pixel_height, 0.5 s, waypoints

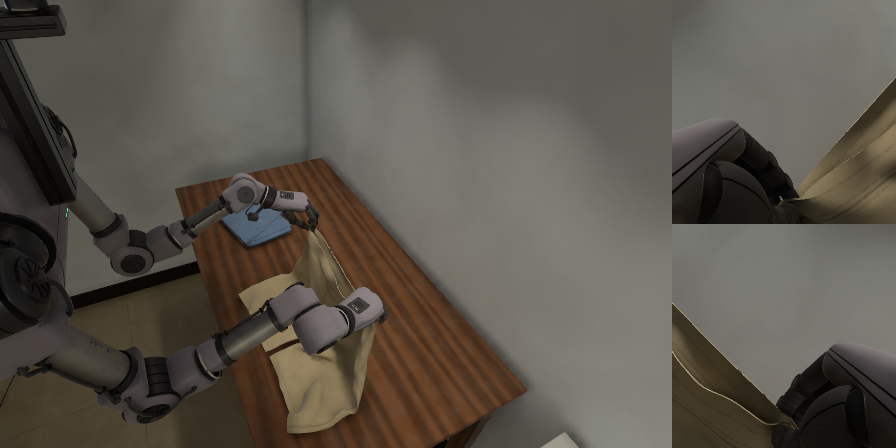R 101 747 569, 29 90 32, 61 -43 67, 0, tips 15 49 120, 22 61 126, 5 58 126, -11 53 122, -29 54 109. L -50 747 877, 42 91 3, -90 42 -6, 0, tips 16 -47 121, 21 -58 125, 5 -57 125, -11 -51 122, -29 -53 109. Base. Camera 1015, 3 64 77, 100 -4 0

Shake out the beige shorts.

R350320268499500501500t504518490i498480492m500490495r500501500l500500500 L295229268500501499500t503478488i499518492m500508495r500499500l500500500 B538500499
